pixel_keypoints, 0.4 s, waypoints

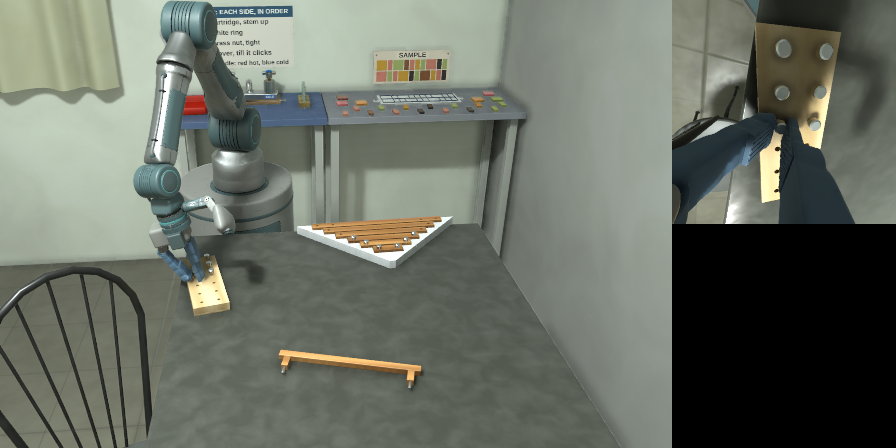R -325 119 1498, 25 85 46, 97 -25 -6, 11. Base. Camera 1584, 0 -89 -46

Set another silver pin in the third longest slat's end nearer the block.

R343495492357562493366559493 B500500500
